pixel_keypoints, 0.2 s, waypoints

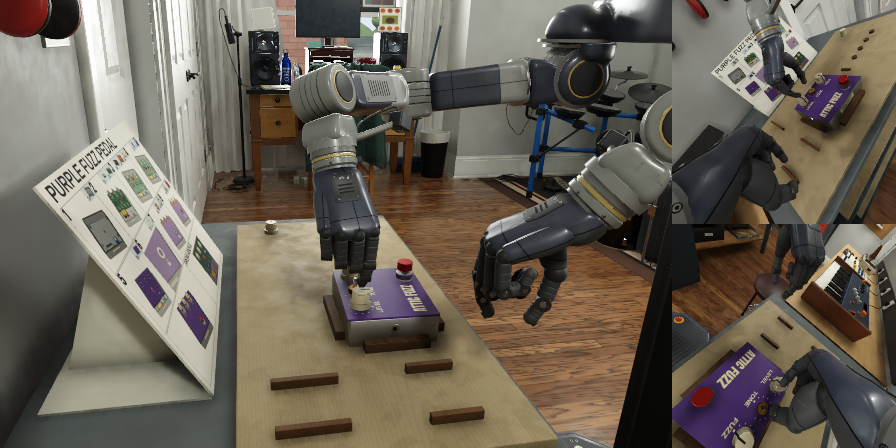R 28 60 709, 0 84 54, 27 52 -81, 15, tips 15 26 125, 15 68 126, 7 43 73, -10 40 66, -21 39 59. L 187 91 559, -4 94 35, 97 12 -22, 16, tips 15 -25 124, 15 -69 126, 6 -43 74, -10 -40 66, -21 -39 59. Base. Camera 405, 1 -94 -34

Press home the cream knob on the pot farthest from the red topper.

R522453502517558499524577504t500500500i500500500m500501500r500500500l500500500 L690467500691629499652620501t500500500i500500500m500500499r500500500l500500500 B500500500
